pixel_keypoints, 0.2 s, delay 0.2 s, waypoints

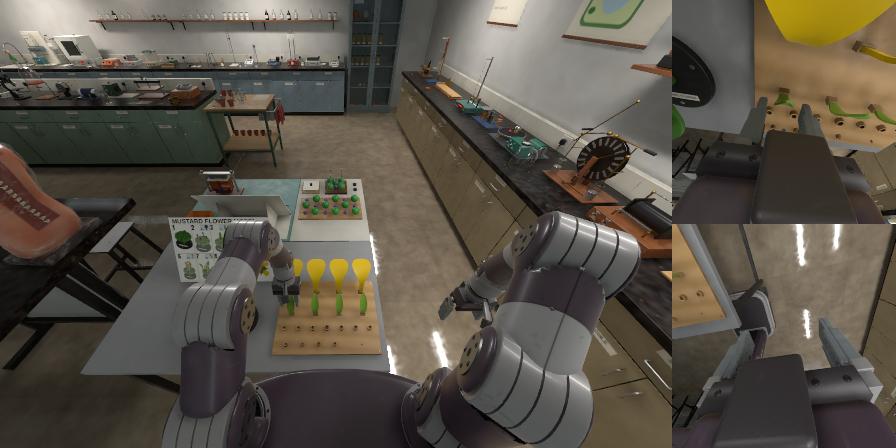R 374 273 678, 0 71 70, 100 0 0, 94. L -178 301 864, 0 82 57, 100 0 0, 46. Base. Camera 900, 0 -71 -70

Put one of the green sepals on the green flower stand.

R639604500603633500640633500 L450588520463618518446619518
